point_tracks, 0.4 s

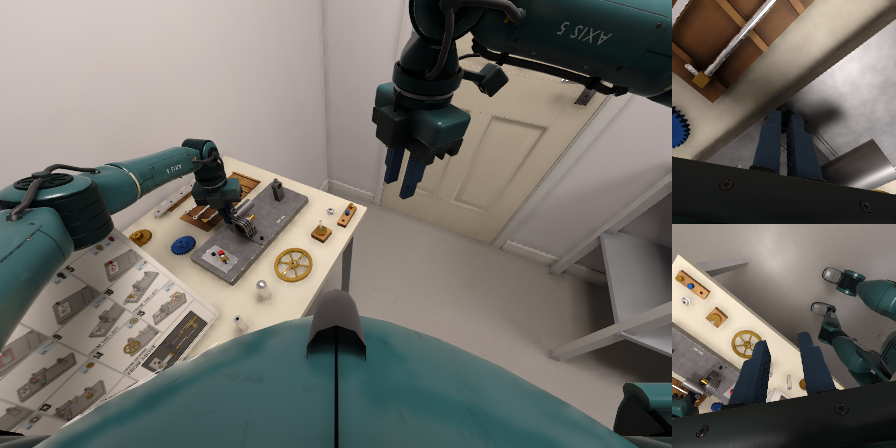R 94 -62 376, -1 65 76, 47 67 -57, 28. L -303 -17 733, 2 69 73, 99 -11 7, 8. Base. Head 0 50. Camera 592, 0 -64 -77
0: (419.7, 97.6, 0.285)
1: (389.2, 171.9, 0.390)
2: (409.1, 190.8, 0.362)
10: (213.6, 183.4, 0.646)
11: (233.9, 216.5, 0.734)
12: (224.0, 217.5, 0.732)
base: (0.000, 0.000, 0.000)
head: (0.001, 0.874)

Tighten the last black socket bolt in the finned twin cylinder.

0: (419.7, 97.6, 0.284)
1: (389.0, 172.2, 0.389)
2: (409.0, 191.1, 0.361)
10: (209.4, 185.1, 0.642)
11: (233.5, 214.4, 0.739)
12: (220.1, 222.5, 0.720)
